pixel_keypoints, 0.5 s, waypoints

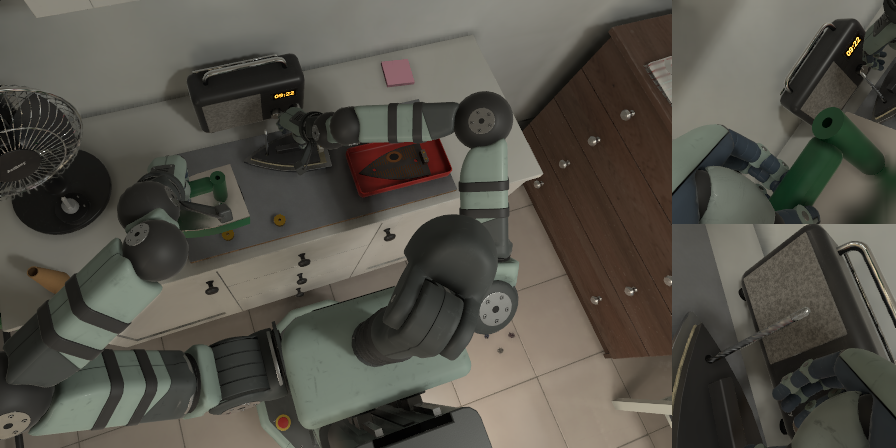R -97 -199 1042, -5 20 98, -72 -69 11, 40, tips 14 14 105, 17 67 105, 5 66 105, -11 61 102. L -249 -53 749, -9 32 94, 19 94 -30, 18, tips 14 -25 104, 15 -56 105, 4 -54 105, -11 -52 102. Base. Camera 1016, 10 -32 -94

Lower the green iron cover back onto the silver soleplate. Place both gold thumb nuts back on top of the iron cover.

R457290418465359419450323429t500499500i500500500m499500500r500504501 L330401498349460502348441496t501468484i502521492m500509497r500502499 B500500500
